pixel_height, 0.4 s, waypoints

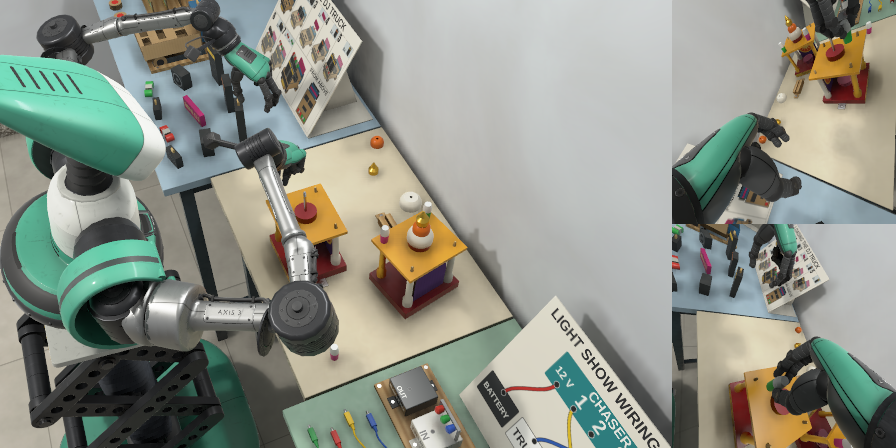R -118 1036 971, 0 100 -1, 31 1 95, 11, tips 14 31 124, 24 58 126, 6 56 125, -10 43 56, -22 42 51. L -187 1044 1234, 0 100 0, -93 0 37, 54, tips 15 -12 124, 24 -81 126, 6 -81 125, -10 -40 66, -22 -39 60. Base. Camera 1265, 0 77 64, 100 0 0

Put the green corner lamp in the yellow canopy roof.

R274186195501498501489t502511497i498491496m500497498r500499500l501500500 L254100222t500501500i500500500m500501500r500500500l500500500 B500500500
